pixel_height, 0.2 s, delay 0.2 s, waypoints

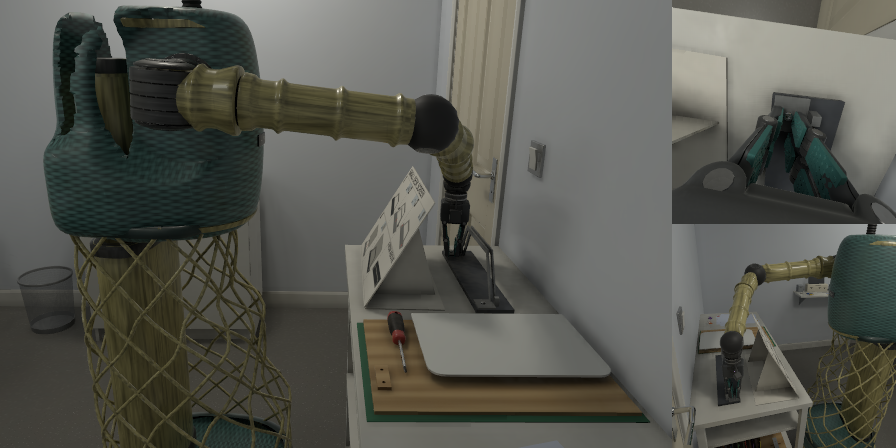R 351 538 1483, 0 100 -1, 99 0 -16, 15. Base. Camera 568, 0 30 95, 100 -1 0

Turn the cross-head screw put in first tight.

R449248028500522500490 B500500500
